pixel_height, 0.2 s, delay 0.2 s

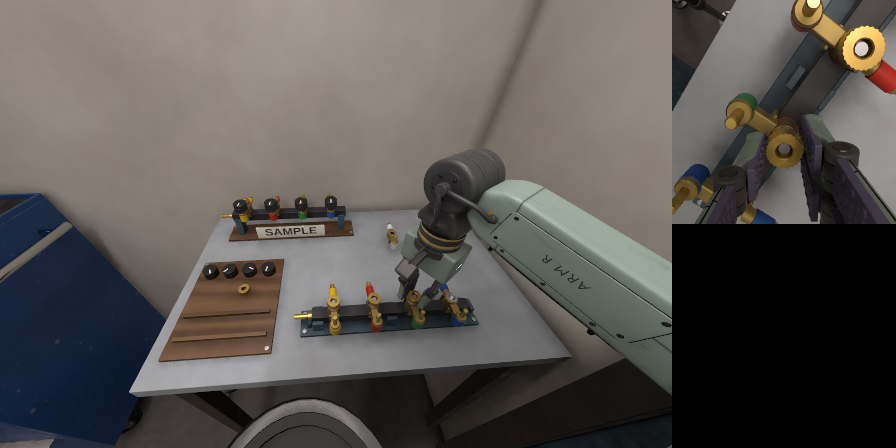R 155 382 247, -1 100 0, -63 0 78, 24. Base. Camera 468, 0 64 77, 100 0 0

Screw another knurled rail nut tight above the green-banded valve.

R415292087499604500496 B500500500
